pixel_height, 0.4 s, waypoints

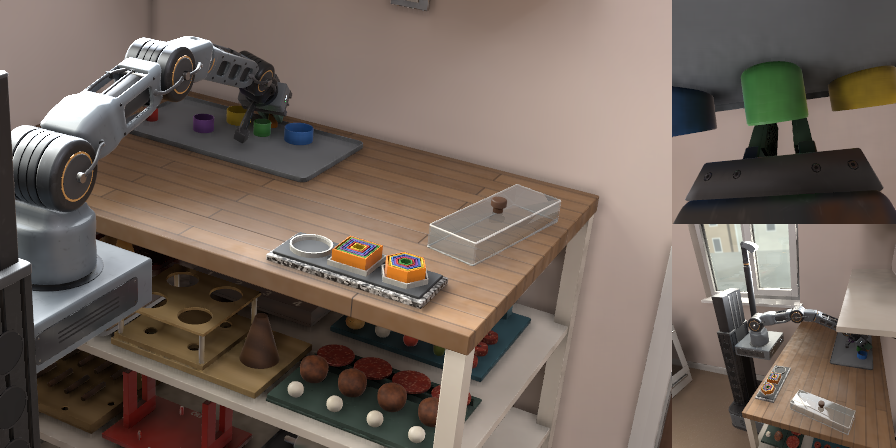R -79 788 2245, 23 66 72, -95 0 31, 20. Base. Camera 827, 3 42 91, 100 -7 0

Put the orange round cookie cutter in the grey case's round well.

R274095076500500500494 B500500500
